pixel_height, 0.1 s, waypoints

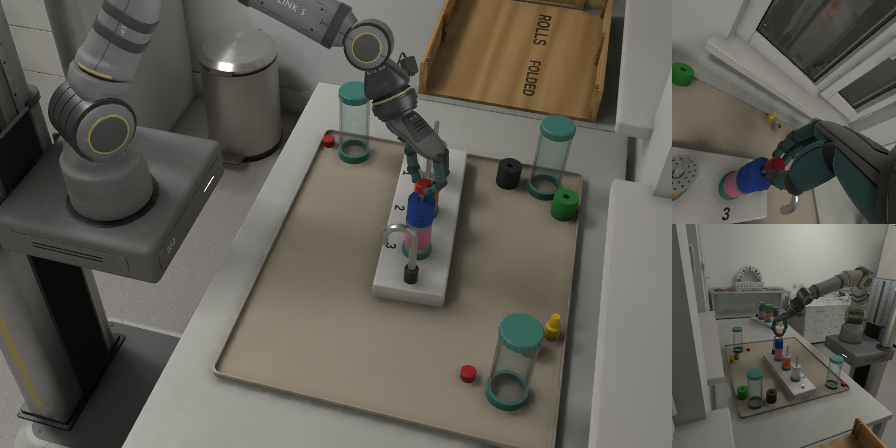R 126 788 889, 0 100 0, 69 0 -72, 14, tips 14 26 104, 21 52 105, 5 53 105. Base. Camera 969, 0 70 71, 100 0 0

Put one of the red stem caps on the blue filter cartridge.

R423183175500500500486t502517494i498491497m500491497 B500500500
